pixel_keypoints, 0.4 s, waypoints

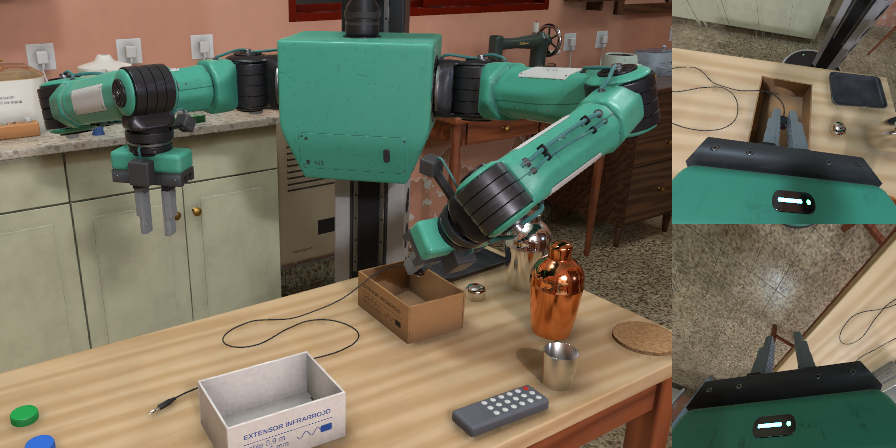R -274 3 1069, 0 94 35, 97 8 -21, 28. L 120 59 1018, -34 43 83, 88 -16 45, 11. Camera 1308, 0 -94 -35

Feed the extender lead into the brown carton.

R316388500 L621512500589560499574565501
